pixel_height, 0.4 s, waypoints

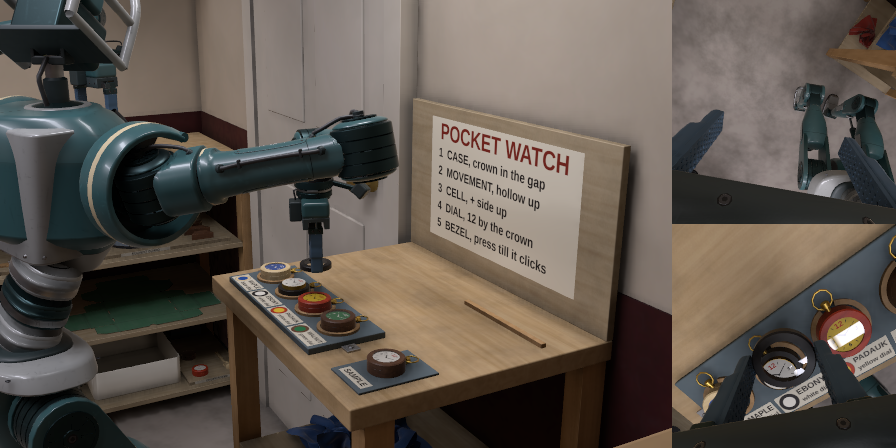R -42 485 1393, 1 100 0, 7 0 -100, 57. L -498 275 1682, 0 100 0, 70 0 -72, 110. Base. Camera 564, 0 29 96, 100 1 0

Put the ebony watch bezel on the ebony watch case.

R302259074500500501489 L097120289
